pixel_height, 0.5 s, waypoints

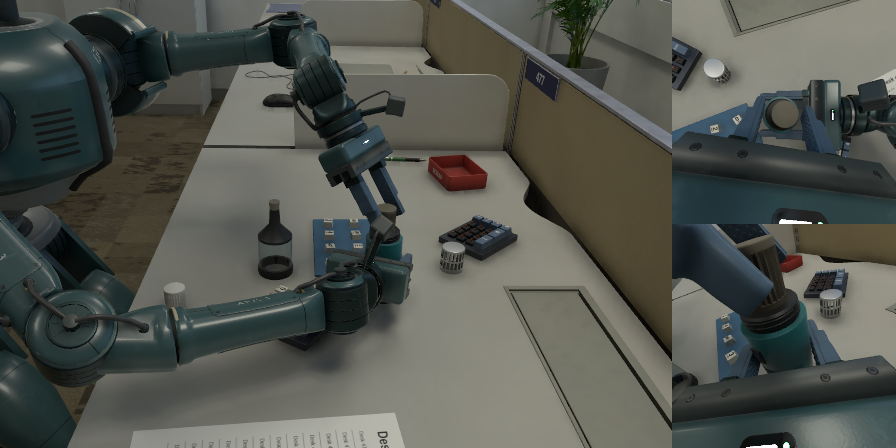R 88 473 829, 33 22 92, 94 1 -34, 53. L 82 392 810, 48 83 -28, -51 0 -86, 47. Base. Camera 528, 1 45 89, 100 -2 0

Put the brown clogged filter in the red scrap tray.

R385257054499500500490 L386214136500500500453 B500500500
